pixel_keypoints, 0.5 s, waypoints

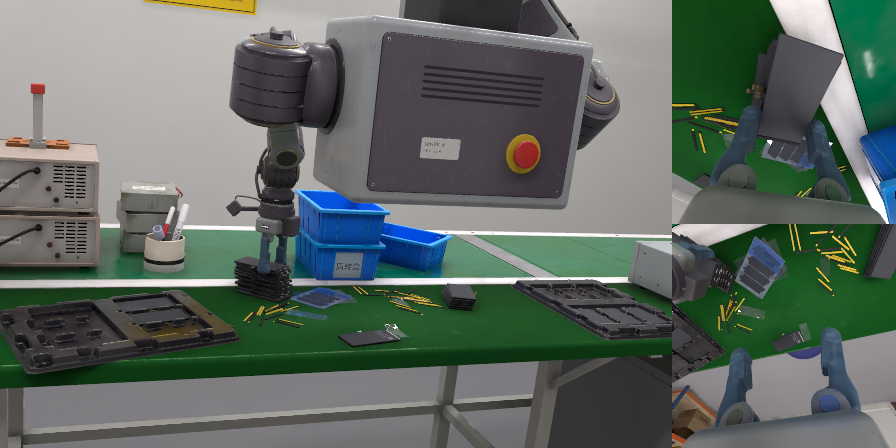R 58 -71 1301, -10 97 21, 94 2 34, 72. L -122 75 1384, -10 97 21, 45 -14 88, 47. Base. Camera 439, 10 -97 -21

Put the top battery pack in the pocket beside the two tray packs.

R538340500507438500554441500 L440454494443543491427550497 B500500500
